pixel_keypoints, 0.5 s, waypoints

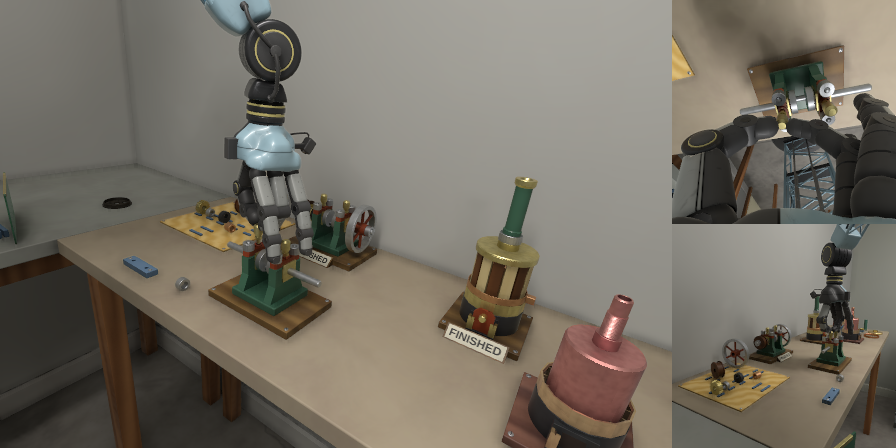R -132 3 658, -12 93 36, 63 35 -69, 8, tips 0 -19 158, 30 95 177, 0 13 160, -30 95 176. Base. Camera 1253, 9 -93 -36

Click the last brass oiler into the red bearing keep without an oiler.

R427407506421505501427511510t500506497i500500500m500492496r500500500 B500500501
